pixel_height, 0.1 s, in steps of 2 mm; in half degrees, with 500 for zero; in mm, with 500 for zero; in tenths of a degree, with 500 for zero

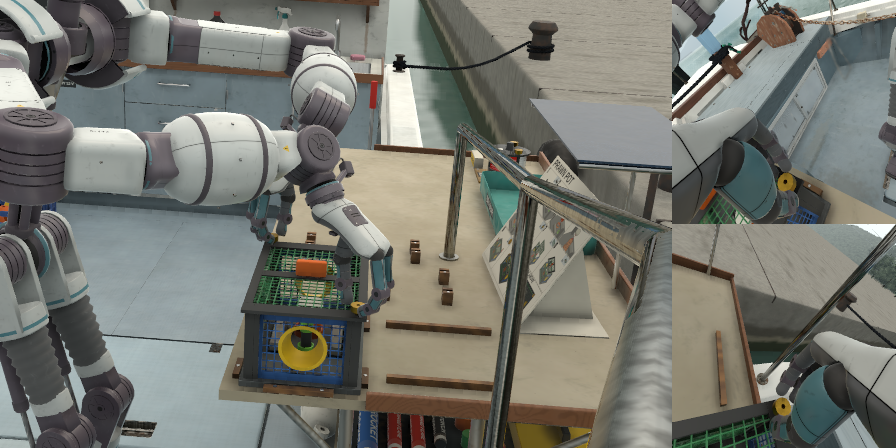R 75 606 1350, -1 100 -1, 74 1 -67, 28, tips 21 34 153, 30 82 155, 5 82 154. L -89 606 1658, 1 100 1, 64 -1 77, 27, tips 21 -34 153, 30 -82 155, 5 -82 155. Base. Camera 1659, 2 33 94, 100 -6 0

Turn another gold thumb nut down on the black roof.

R357298526502450500500t500500500i500500500m500500500 L271228527499462500499t501500500i500500500m500500500 B500500500
